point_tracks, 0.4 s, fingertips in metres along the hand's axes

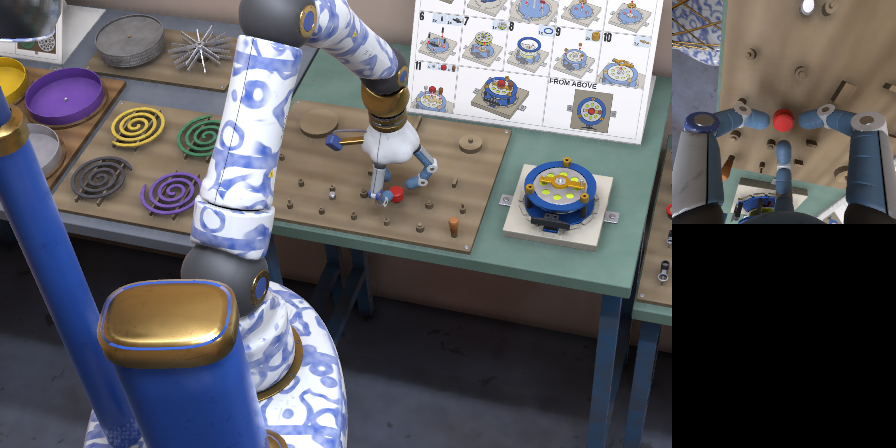R 98 -59 1852, 11 69 72, 48 -67 57, 36, tips 0 -26 132, 23 13 132, -22 13 132. Base. Camera 1317, -10 -69 -71
0: (388.8, 133.9, 1.766)
1: (386.6, 198.7, 1.837)
2: (401.8, 176.9, 1.868)
3 thumb: (0.000, -0.026, 0.132)
4 index: (0.023, 0.013, 0.132)
5 middle: (-0.022, 0.013, 0.132)
base: (0.000, 0.000, 0.000)

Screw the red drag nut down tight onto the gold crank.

0: (390.1, 140.1, 1.775)
1: (389.3, 202.3, 1.849)
2: (401.6, 184.5, 1.874)
3 thumb: (0.000, -0.020, 0.132)
4 index: (0.019, 0.011, 0.132)
5 middle: (-0.018, 0.011, 0.132)
